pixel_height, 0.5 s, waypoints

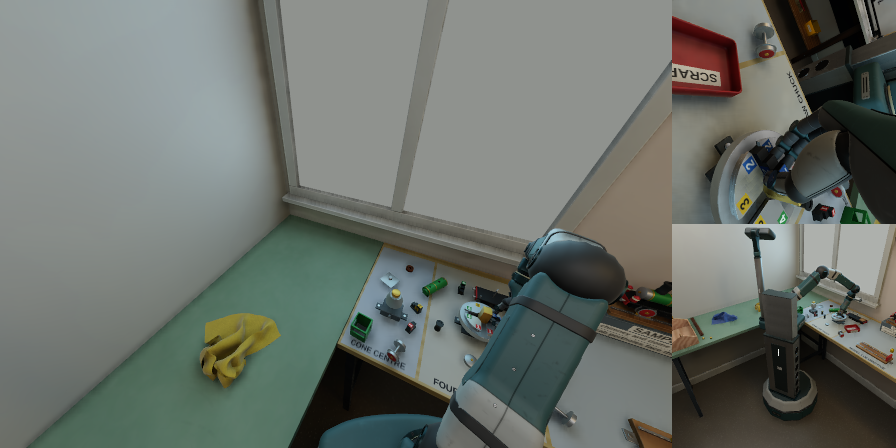R 499 655 380, -25 94 24, -29 16 -94, 10, tips 16 33 124, 23 60 125, 7 57 125. Base. Camera 744, 0 61 80, 100 0 0

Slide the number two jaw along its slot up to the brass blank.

R495316089500500500508t500497500i500505500m500505500 B500500500
